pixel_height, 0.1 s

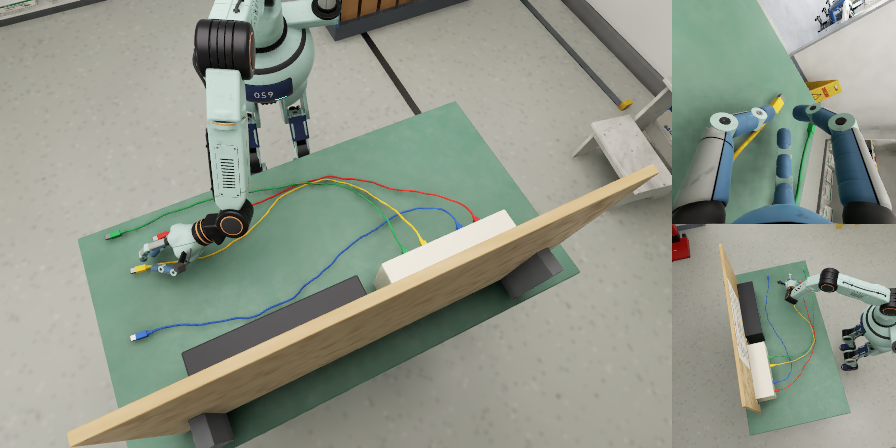R -404 976 348, -85 47 -25, -47 -45 76, 25, tips 0 -21 147, 18 10 146, -18 10 147. Base. Camera 1018, 4 91 42, 100 -4 0

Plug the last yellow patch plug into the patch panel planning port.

R146261036499500499501t500499499i500500500m500500500 B500500500
